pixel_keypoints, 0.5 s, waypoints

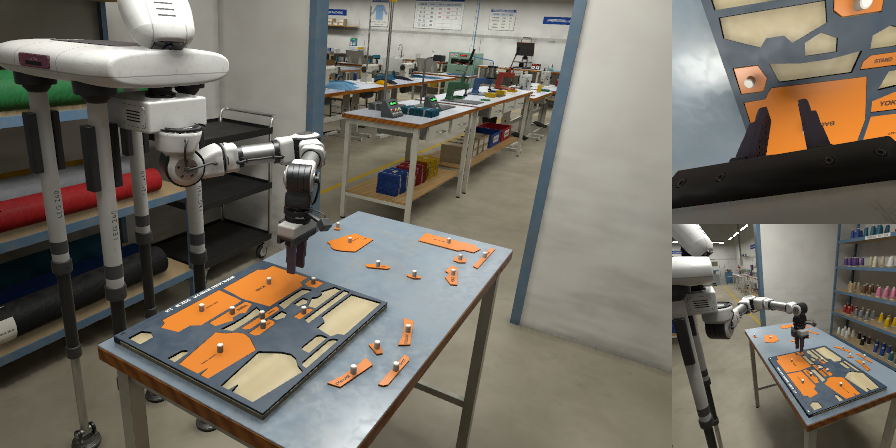R -99 103 1264, -7 94 34, -44 28 -85, 34. Base. Camera 622, 6 -93 -35

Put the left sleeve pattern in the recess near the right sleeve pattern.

R494461630495516626490526627 B500500500
